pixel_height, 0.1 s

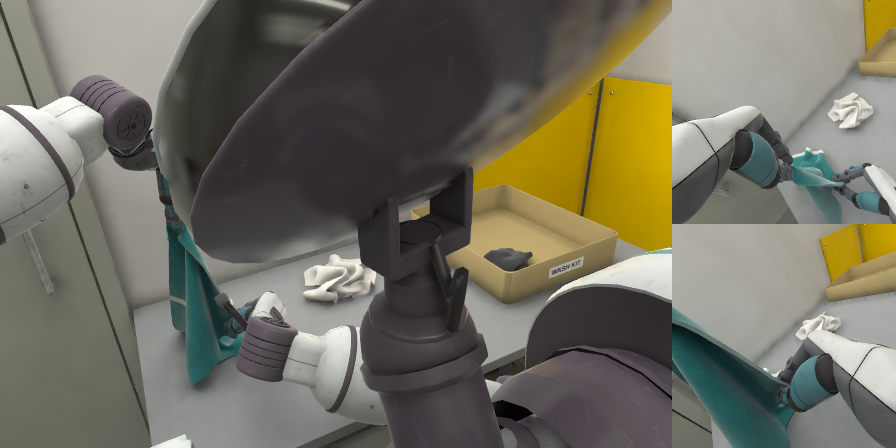R -254 596 805, -72 52 46, 55 1 84, 0, tips 22 46 154, 31 63 155, 5 59 154. L -315 354 802, 0 100 0, 9 0 -100, 0, tips 20 -46 154, 30 -65 155, 5 -63 154. Base. Camera 704, -4 44 90, 100 8 0

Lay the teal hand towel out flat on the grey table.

Rt504537484i497476489m502491495 L178217351t506463484i499524489m502510495 B500500500
